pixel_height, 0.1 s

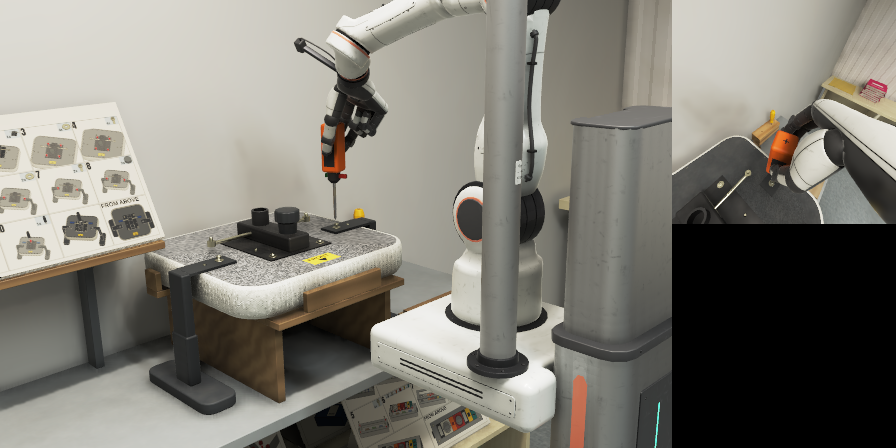R -13 301 1715, -34 92 19, 47 -1 88, 35, tips 21 38 176, 33 94 178, 9 95 178, -14 60 80, -31 59 72. Base. Camera 748, -1 27 96, 100 3 0

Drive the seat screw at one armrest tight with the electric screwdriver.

R334145445500500500485t504539486i497479494m499481492r500500500l501500500 B500500500
